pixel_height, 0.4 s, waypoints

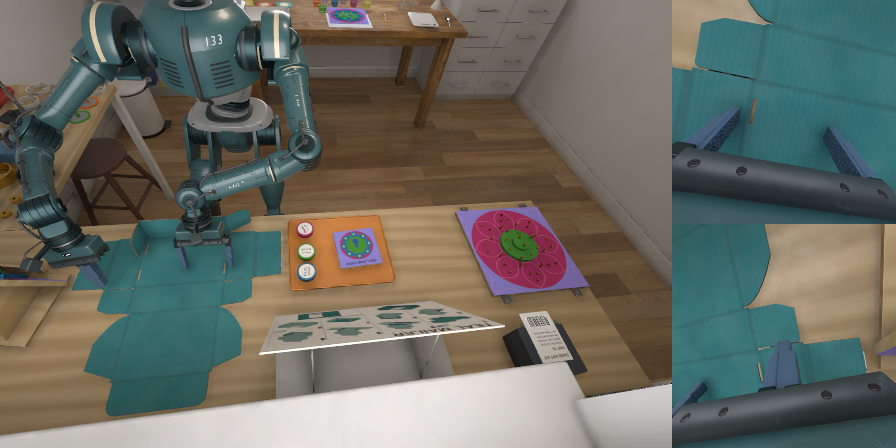R -546 726 331, 20 92 -33, -98 17 -13, 0. L -309 757 409, 3 93 -37, -100 0 -9, 110. Base. Camera 774, 5 80 59, 100 -6 0

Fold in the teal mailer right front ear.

R094294047492501505500 L209263002502501501500 B500500500
